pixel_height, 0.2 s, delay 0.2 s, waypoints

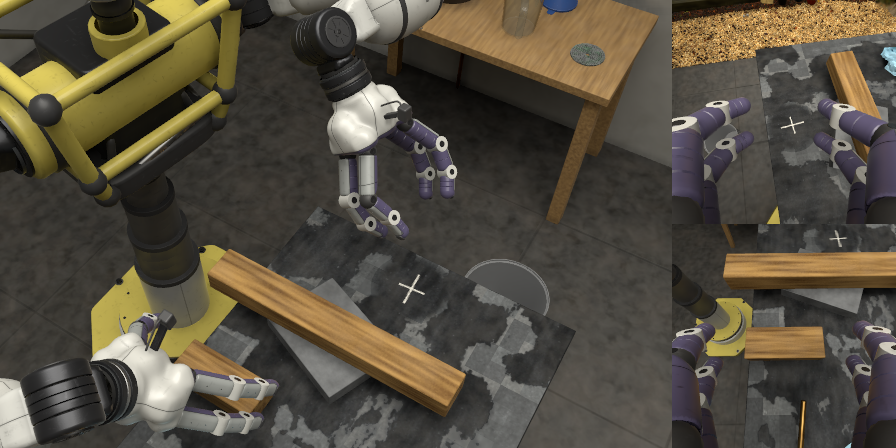R -224 1133 595, 34 78 53, 85 -1 -53, 202, tips 29 -117 235, 29 117 235, -29 116 235, -29 -116 235. L 131 1062 880, 46 76 -45, -69 -1 -73, 100, tips 29 63 234, 29 -63 235, -29 -63 235, -29 63 235. Camera 1250, 0 78 62, 100 1 0

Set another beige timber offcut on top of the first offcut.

R201369117500500500500t500500500i500500500m500500500r500500500 L416201190501499500501t500500500m500500500r500501500
